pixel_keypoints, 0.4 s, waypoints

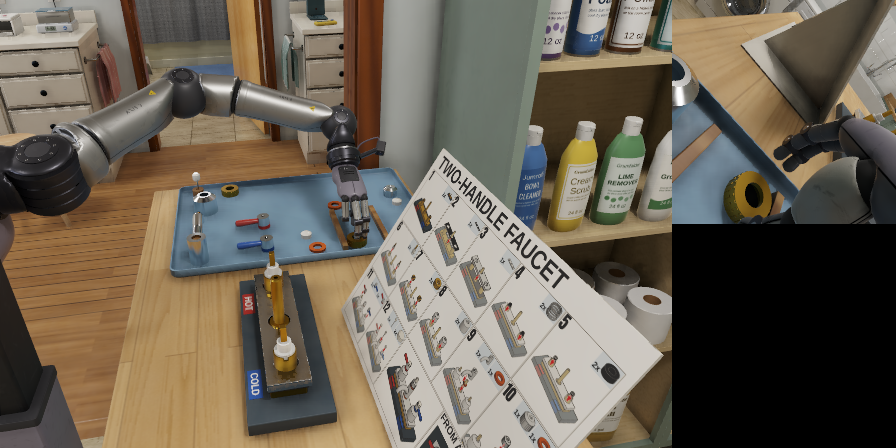R 40 5 1020, 4 92 38, 17 37 -91, 50, tips 13 8 105, 19 71 105, 6 70 105, -8 34 55. Base. Camera 1438, -1 -86 -50

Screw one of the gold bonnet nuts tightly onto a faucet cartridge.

R519427511516505513525529509t500500499i500500500m500500500r500500500 B500500500
